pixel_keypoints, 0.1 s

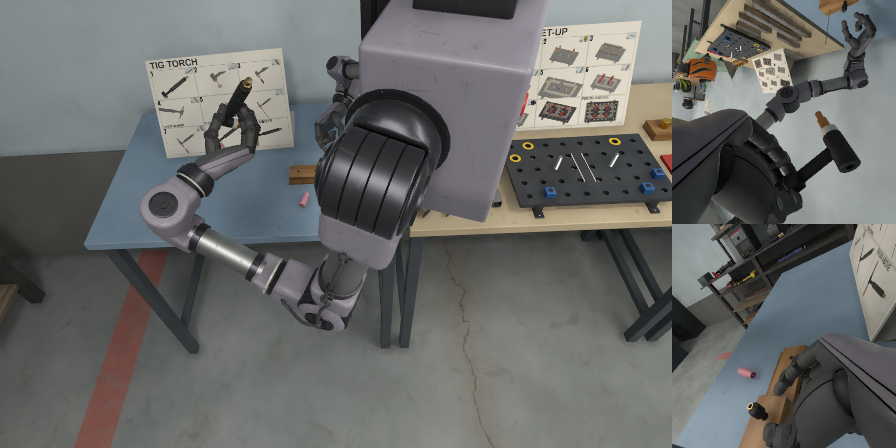R -11 -234 1315, 22 96 -19, -95 25 17, 17, tips 15 24 124, 22 68 126, 5 43 75, -11 40 67, -27 38 60. L -191 -205 802, 2 -99 11, -88 -7 -47, 14, tips 16 -31 124, 22 -61 126, 5 -60 125, -12 -60 122, -30 -55 109. Base. Camera 1803, -7 -63 -78

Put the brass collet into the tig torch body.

R487335497502386497488392498t500501501i500500500m500500500r500500500l500500500 L393428500391331504401334496t505463482i498524489m500512494r499504499l500500500 B500500500
